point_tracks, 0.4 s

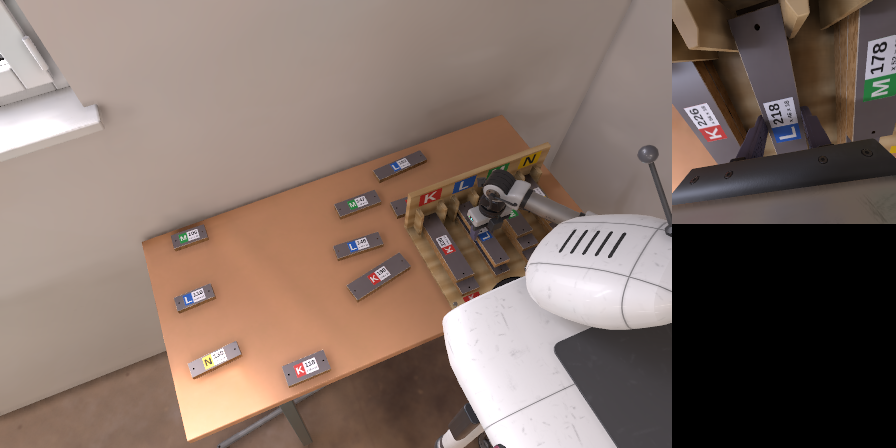R 424 24 1455, 5 54 84, 93 -34 16, 45. Base. Camera 1322, -5 -54 -84
0: (489.6, 207.8, 1.355)
1: (471.2, 235.2, 1.450)
2: (491.0, 227.4, 1.461)
base: (0.000, 0.000, 0.000)

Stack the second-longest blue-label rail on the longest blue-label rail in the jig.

0: (485.8, 207.0, 1.376)
1: (465.3, 234.5, 1.471)
2: (489.2, 225.2, 1.484)
